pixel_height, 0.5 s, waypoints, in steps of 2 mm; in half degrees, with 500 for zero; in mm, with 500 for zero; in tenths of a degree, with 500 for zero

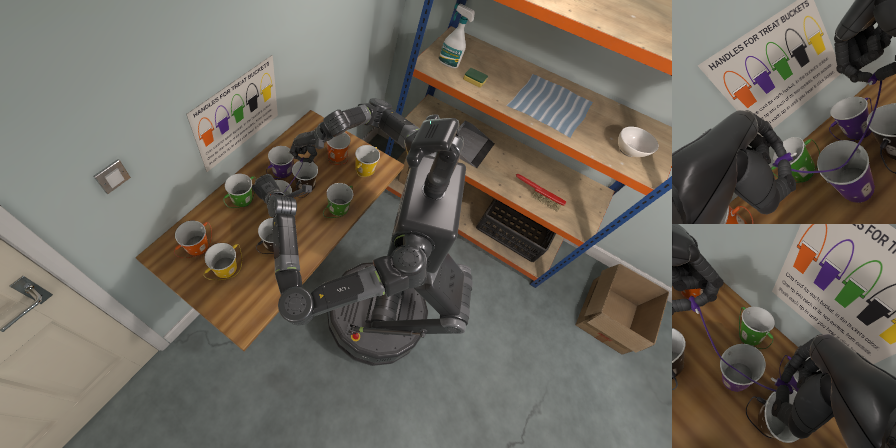R -55 1100 939, -7 98 -17, -94 -1 35, 0, tips 18 36 106, 19 54 108, 7 45 63, -10 43 56, -22 42 51. L -163 1108 805, -10 92 39, 54 38 -75, 0, tips 18 -37 105, 19 -56 107, 7 -45 63, -10 -43 56, -22 -41 51. Base. Camera 2143, 6 85 52, 100 -7 0

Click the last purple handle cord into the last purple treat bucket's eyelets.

R301162517499501499500t501512494i503486488m500500501r500500500l501500501 L269189517503499496500t502487493i503512492m500500500r500500500l500500500 B500500500
